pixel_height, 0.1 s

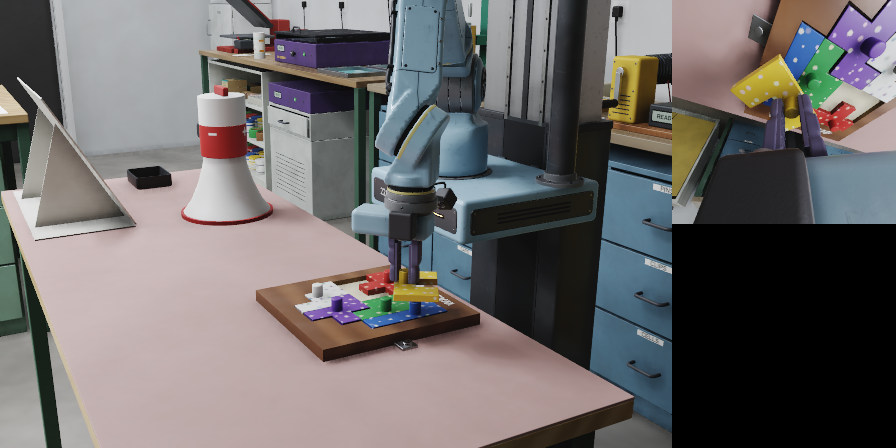R 95 366 984, 0 100 -1, -91 0 41, 14. Base. Camera 446, 0 29 96, 100 1 0

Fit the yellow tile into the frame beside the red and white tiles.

R383261080500470501486 B500500500
